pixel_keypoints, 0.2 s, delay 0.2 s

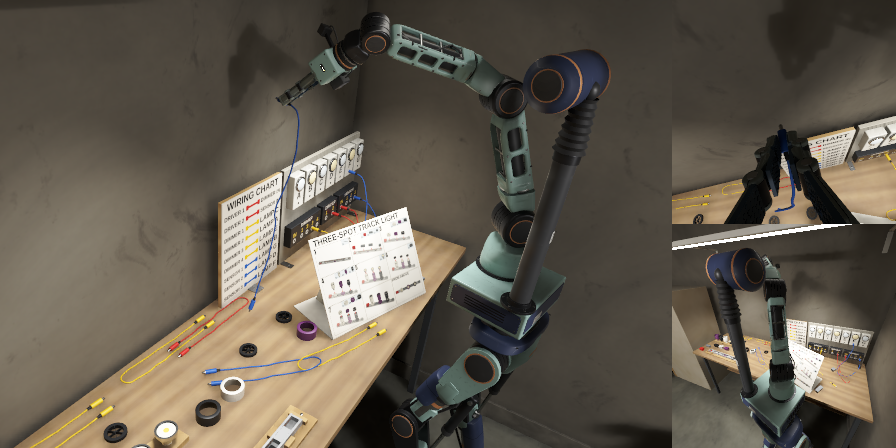R -116 -314 1307, -72 34 61, 49 -38 79, 10. Base. Camera 1036, 10 -87 -48

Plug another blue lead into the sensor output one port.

R486272500450310503455308497 B497446500
